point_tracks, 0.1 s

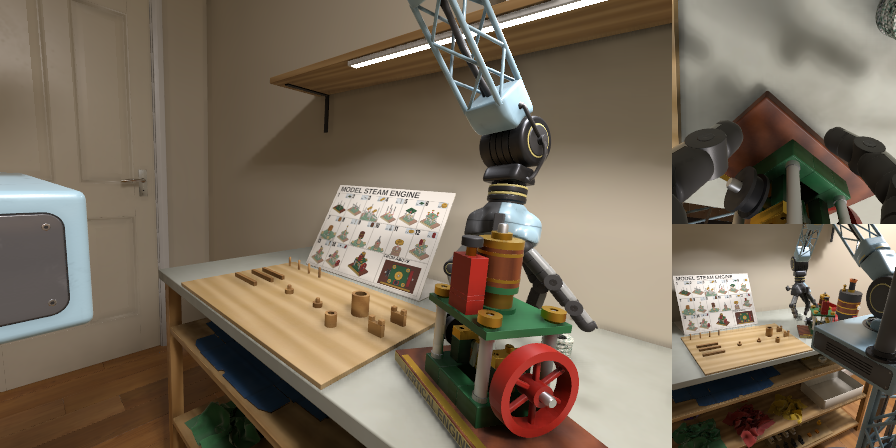R 261 139 550, -15 99 -2, 84 12 -53, 65, tips 0 -45 176, 30 125 156, 0 43 178, -30 125 157. Camera 1096, 5 -99 -15
0: (500.0, 235.1, 0.553)
1: (463.3, 299.5, 0.573)
2: (518.7, 312.3, 0.527)
3: (0.000, -0.045, 0.176)
4: (0.030, 0.125, 0.156)
5: (0.000, 0.043, 0.178)
6: (-0.030, 0.125, 0.157)

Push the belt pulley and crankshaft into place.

0: (460.8, 235.0, 0.598)
1: (437.7, 299.2, 0.579)
2: (476.3, 304.6, 0.562)
3: (0.000, -0.033, 0.176)
4: (0.030, 0.126, 0.156)
5: (0.000, 0.031, 0.178)
